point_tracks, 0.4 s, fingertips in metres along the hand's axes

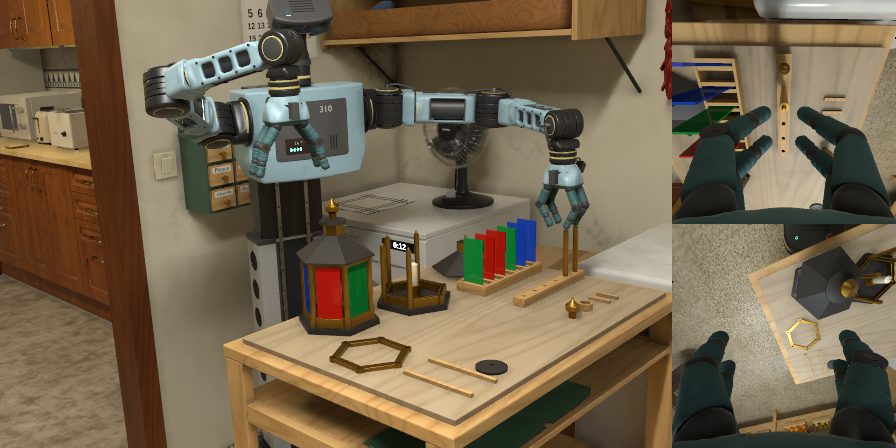R -89 -112 1497, 5 97 24, 91 -15 39, 112, tips 19 -66 131, 19 66 131, -19 66 131, -19 -66 131. L 519 -8 1792, 6 97 24, 70 13 -71, 26, tips 19 21 131, 19 -21 131, -19 -21 131, -19 21 131. Base. Camera 616, -6 -97 -24
0: (284.2, 101.4, 1.468)
1: (255.9, 168.7, 1.471)
2: (320.0, 160.6, 1.522)
3 thumb: (0.019, -0.066, 0.131)
4 index: (0.019, 0.066, 0.131)
5 middle: (-0.019, 0.066, 0.131)
6 ring: (-0.019, -0.066, 0.131)
10: (562.0, 167.7, 1.763)
11: (570.6, 220.7, 1.775)
12: (552.4, 218.1, 1.808)
13 thumb: (0.019, 0.021, 0.131)
14 index: (0.019, -0.021, 0.131)
15 middle: (-0.019, -0.021, 0.131)
16 ring: (-0.019, 0.021, 0.131)
base: (0.000, 0.000, 0.000)

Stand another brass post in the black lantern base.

0: (284.0, 101.4, 1.468)
1: (255.8, 168.7, 1.471)
2: (319.9, 160.4, 1.523)
10: (561.3, 167.8, 1.763)
11: (569.9, 220.8, 1.775)
12: (551.8, 218.2, 1.807)
15 middle: (-0.019, -0.021, 0.132)
16 ring: (-0.019, 0.021, 0.132)
